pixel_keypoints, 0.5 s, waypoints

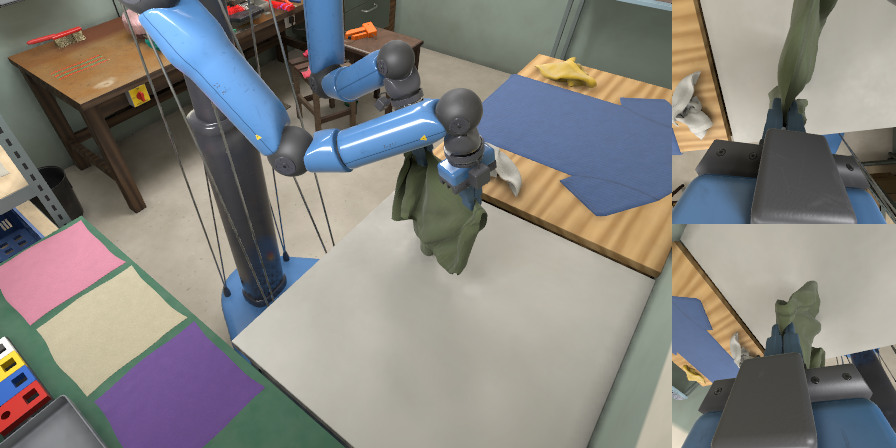R 273 -48 877, 32 61 73, -83 55 -9, 6. L 200 -148 978, 36 81 46, -84 50 -23, 9. Base. Camera 1047, -3 -69 -72

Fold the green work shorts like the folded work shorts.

R640374544648433543641441541 L574310533585387530592380531
